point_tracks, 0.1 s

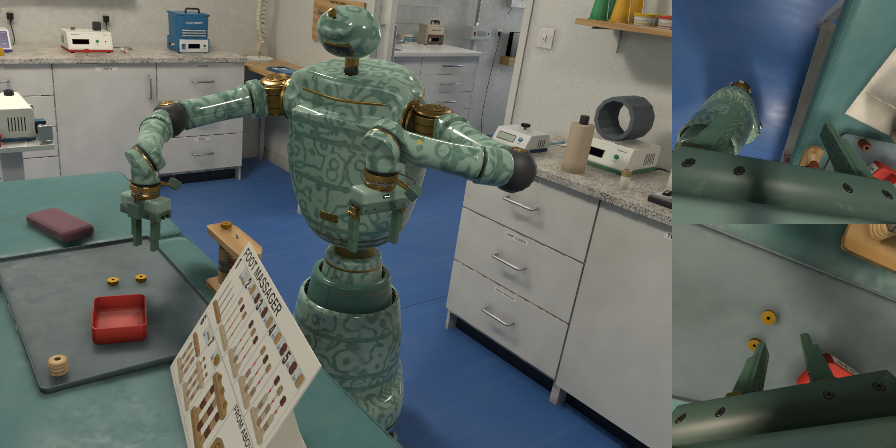R -452 46 1527, -10 92 37, 91 24 -35, 40. L 77 36 1320, -8 92 37, -83 15 -54, 95. Base. Camera 1463, 8 -92 -37
0: (144.6, 194.7, 1.482)
1: (135.0, 239.0, 1.537)
2: (155.1, 245.3, 1.516)
10: (378.8, 185.2, 1.275)
11: (349.8, 245.0, 1.289)
12: (394.4, 236.0, 1.351)
base: (0.000, 0.000, 0.000)

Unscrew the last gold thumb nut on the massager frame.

0: (166.8, 180.5, 1.473)
1: (158.9, 224.7, 1.534)
2: (174.7, 232.5, 1.501)
10: (378.9, 185.3, 1.275)
11: (349.8, 245.1, 1.288)
12: (394.4, 236.1, 1.350)
